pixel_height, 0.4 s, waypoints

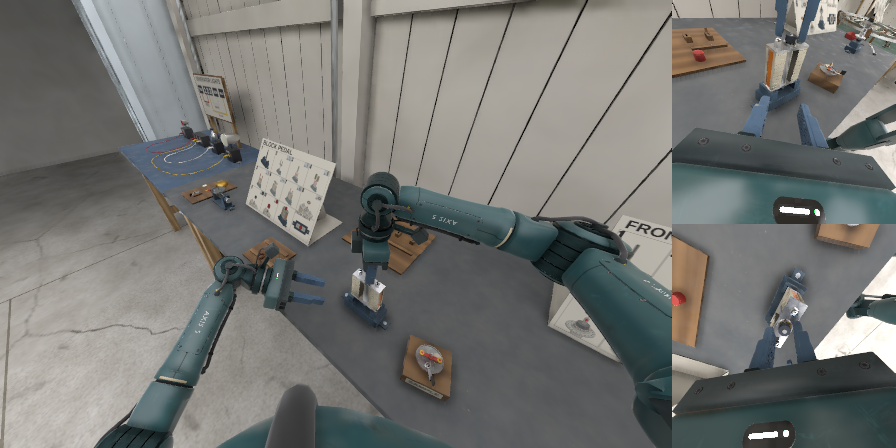R 77 402 343, 0 100 0, -4 0 -100, 25. L -40 458 335, 94 34 1, 1 2 -100, 40. Base. Camera 549, 0 60 80, 100 0 0

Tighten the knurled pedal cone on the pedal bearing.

R368272149500492500497 L319290091 B501500500
